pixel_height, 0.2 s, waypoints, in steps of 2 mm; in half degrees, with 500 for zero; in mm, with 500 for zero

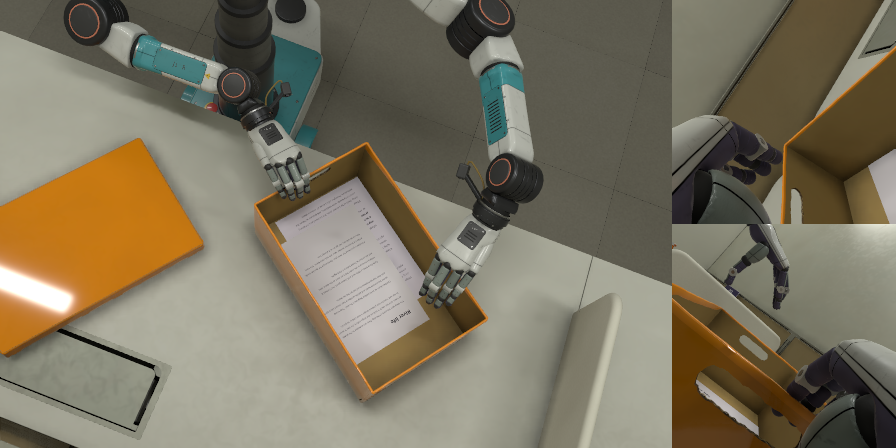R 55 1400 568, 33 78 -54, 41 -63 -66, 39, tips 15 20 122, 22 73 122, 4 75 123, -12 75 120, -27 75 107. L 318 1297 361, -3 95 -32, 67 25 69, 93, tips 15 10 122, 21 -104 119, 4 -105 123, -12 -105 120, -28 -102 98. Camera 2278, 9 94 33, 100 -9 0

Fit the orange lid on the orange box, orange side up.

R294167467501500499499t499500500i499502500m500500500r500500500l500501500 L443274490500500500500t500500500i500500501m500500500r500500500l500500500
